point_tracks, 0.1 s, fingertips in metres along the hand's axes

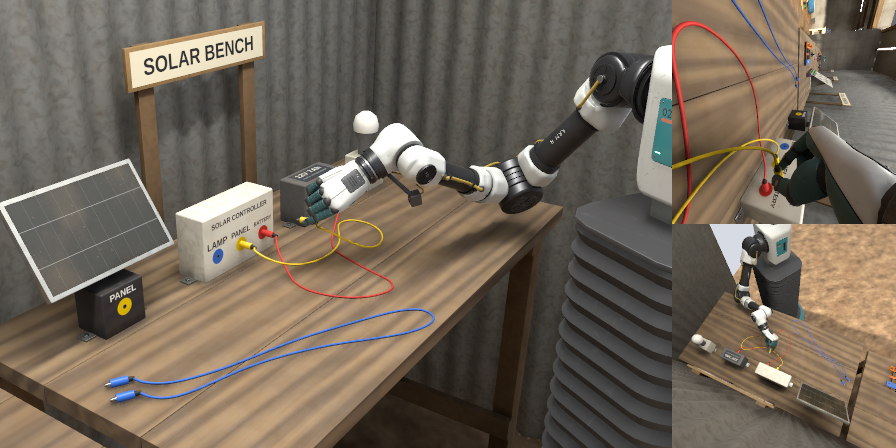R -49 -11 1489, -70 46 55, -42 36 -83, 1, tips 17 35 124, 16 59 126, 6 45 63, -10 43 57, -22 42 51. Base. Camera 1539, 2 -91 -40
0: (353.2, 188.0, 1.422)
1: (312.3, 215.6, 1.498)
2: (307.4, 219.5, 1.480)
3 thumb: (0.017, 0.035, 0.124)
4 index: (0.016, 0.059, 0.126)
5 middle: (0.006, 0.045, 0.063)
6 ring: (-0.010, 0.043, 0.057)
7 little: (-0.022, 0.042, 0.051)
base: (0.000, 0.000, 0.000)

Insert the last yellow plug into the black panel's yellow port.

0: (353.0, 188.1, 1.423)
1: (312.0, 215.8, 1.497)
2: (307.3, 219.5, 1.481)
3 thumb: (0.017, 0.043, 0.122)
4 index: (0.017, 0.049, 0.123)
7 little: (-0.021, 0.041, 0.052)
base: (0.028, 0.027, -0.013)
